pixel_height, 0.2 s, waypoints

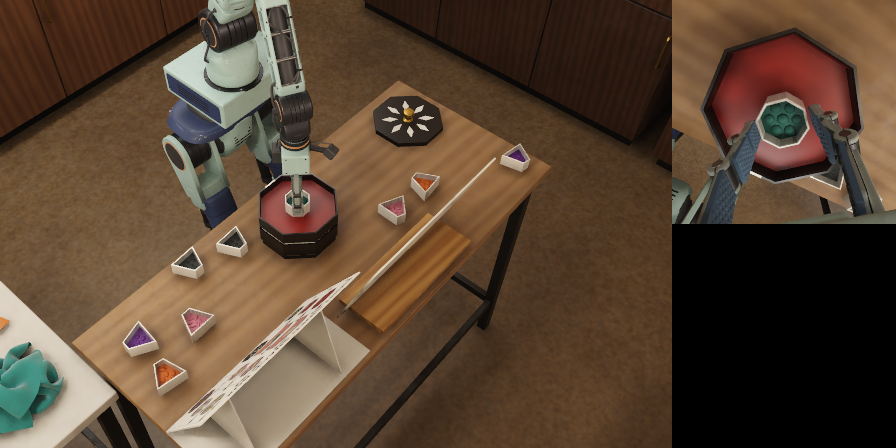R -77 1348 1157, 0 100 1, 6 1 -100, 61. Base. Camera 1479, 1 78 62, 100 -1 0

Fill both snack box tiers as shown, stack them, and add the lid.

R298187154500500500499
